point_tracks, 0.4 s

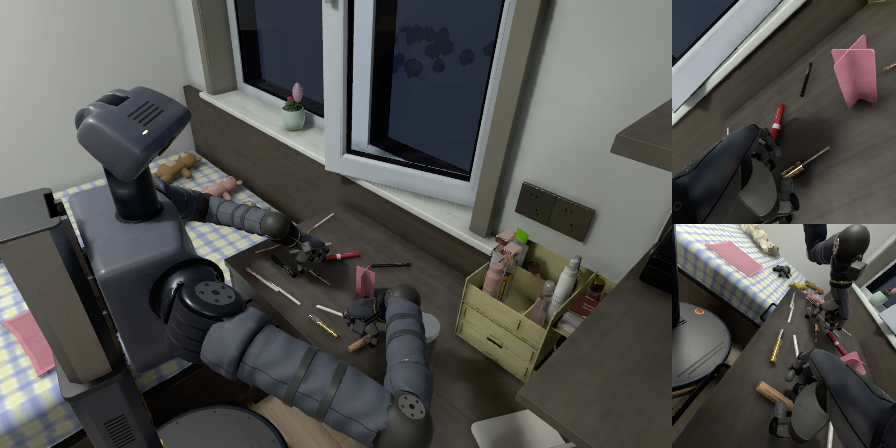R 59 275 1090, 0 82 58, -62 -45 64, 17, tips 17 25 107, 17 69 107, 6 44 74, -10 41 66, -21 39 60. L -68 128 1304, 1 82 57, -72 40 -57, 17, tips 17 -24 106, 17 -70 108, 6 -44 74, -10 -40 66, -21 -39 60. Base. Camera 880, 0 -82 -57
0: (361.2, 300.7, 1.021)
1: (364.6, 341.0, 1.078)
2: (354.5, 331.6, 1.102)
3: (0.017, 0.025, 0.107)
4: (0.017, 0.069, 0.107)
5: (0.006, 0.044, 0.074)
6: (-0.010, 0.041, 0.066)
7: (-0.021, 0.039, 0.060)
10: (310.1, 233.8, 1.235)
11: (306.8, 270.1, 1.294)
12: (316.4, 264.1, 1.315)
13: (0.017, -0.024, 0.106)
14: (0.017, -0.070, 0.108)
15: (0.006, -0.044, 0.074)
16: (-0.010, -0.040, 0.066)
17: (-0.021, -0.039, 0.060)
base: (0.000, 0.000, 0.000)

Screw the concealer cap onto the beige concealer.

0: (357.5, 313.0, 1.033)
1: (361.0, 352.2, 1.090)
2: (351.3, 342.7, 1.114)
6: (-0.010, 0.041, 0.065)
7: (-0.021, 0.039, 0.059)
10: (310.5, 242.3, 1.251)
11: (307.3, 277.8, 1.310)
12: (316.7, 271.7, 1.331)
16: (-0.011, -0.040, 0.066)
17: (-0.022, -0.040, 0.059)
